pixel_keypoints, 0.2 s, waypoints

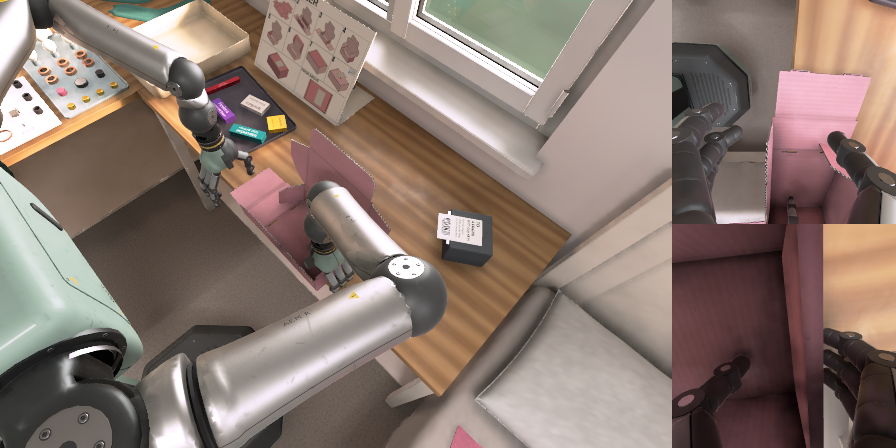R -20 117 957, 3 50 87, 65 65 -39, 69, tips 0 -43 145, 23 43 147, 0 44 147, -23 43 147. L -272 -111 985, 8 52 85, 74 -61 30, 85, tips 0 54 145, 23 -66 147, 0 -49 147, -23 -68 147. Base. Camera 1696, 3 -49 -87

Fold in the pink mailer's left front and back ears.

R488538518479550518504591508t500486501i500500500m500500500r500500500 L388402533416431528388461529t500500500i500510500m500499500r500510500 B500500500
